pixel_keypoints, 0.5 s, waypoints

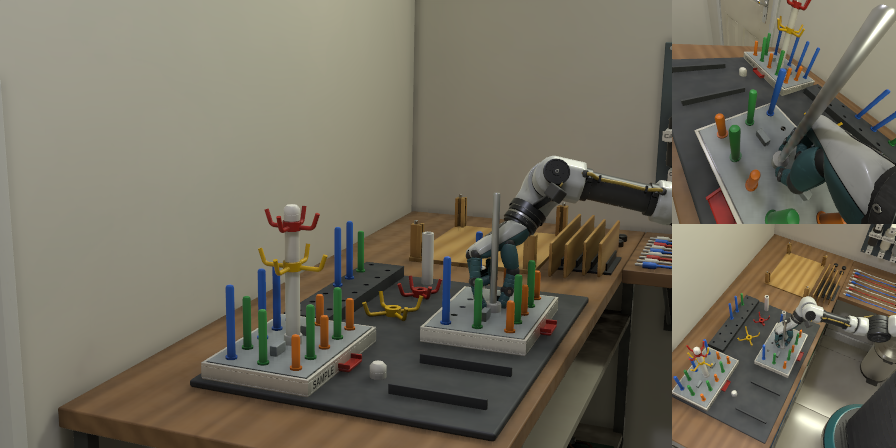R 262 128 1647, 2 99 -11, -99 1 -13, 9, tips 9 30 123, 17 65 126, 7 44 64, -10 41 57, -22 41 52. Base. Camera 541, 0 -98 -22

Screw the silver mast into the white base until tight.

R653507501660613500648613502t514533486i505465483m500501499r499502498l500500500 B500500500
